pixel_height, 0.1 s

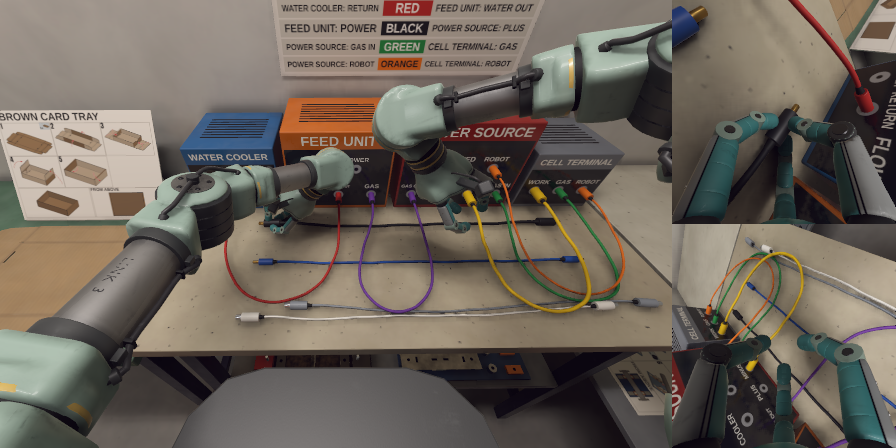R 246 358 388, 65 76 1, -76 65 -1, 36, tips 0 -26 147, 23 13 146, -23 13 147. L -161 507 520, -65 75 11, -74 -66 13, 16, tips 0 14 144, 16 -7 146, -16 -7 146. Base. Head 0 45. Camera 527, 0 71 71, 100 0 0

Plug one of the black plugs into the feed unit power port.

R466212170500500500499t500500500i500500500m500500500 L273216033501500506485t500493497i483508491m516507491 B500500500
